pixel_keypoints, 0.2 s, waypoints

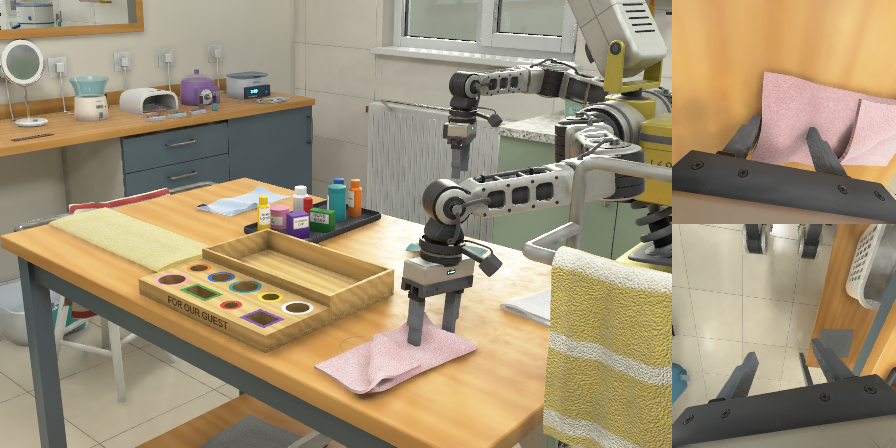R 307 -134 1951, -1 95 30, -38 28 -88, 75. L 149 169 1226, -8 96 25, -77 10 -63, 65. Base. Camera 553, 1 -95 -31

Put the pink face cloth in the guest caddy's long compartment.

R625346500 L600554497575670500606657494 B500500500
